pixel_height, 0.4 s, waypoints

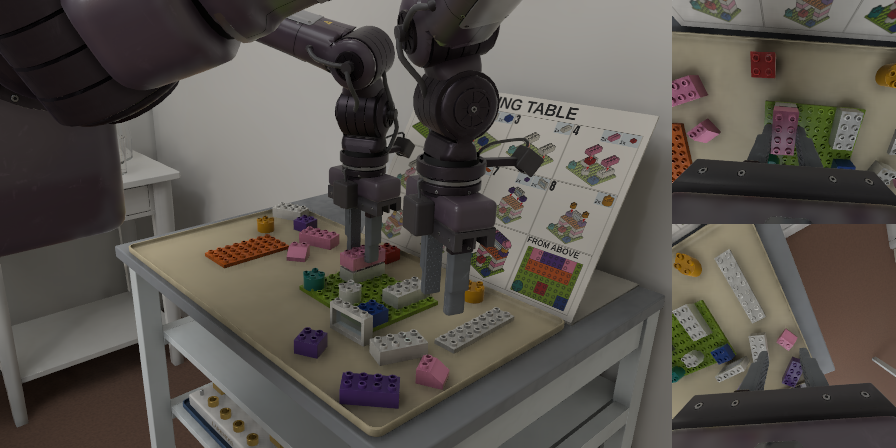R 118 311 613, 0 100 0, 34 0 -94, 42. L 42 367 865, 0 100 0, 62 0 -78, 31. Base. Camera 422, 0 35 94, 100 0 0

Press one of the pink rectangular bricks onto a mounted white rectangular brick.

R441291111500500500500 L361256043500500500469 B500500500
